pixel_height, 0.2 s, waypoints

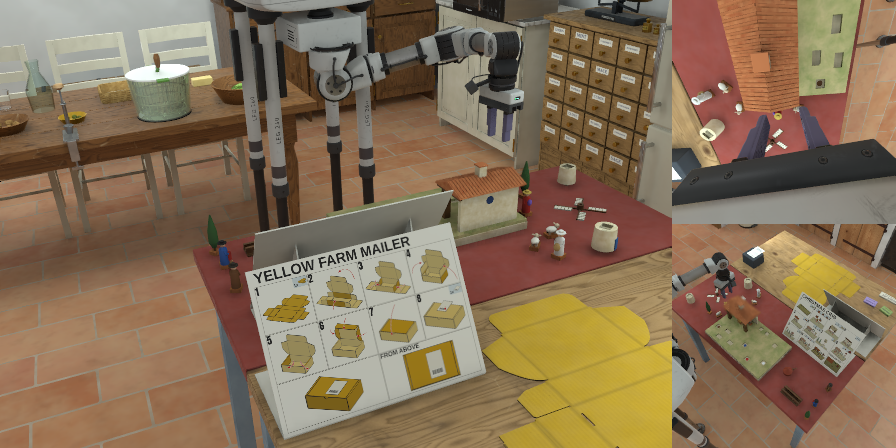R 385 605 1633, 0 100 0, -51 0 86, 43. Base. Camera 847, -2 46 89, 100 5 0

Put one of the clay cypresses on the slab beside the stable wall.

R507136218500489500500 B500500500
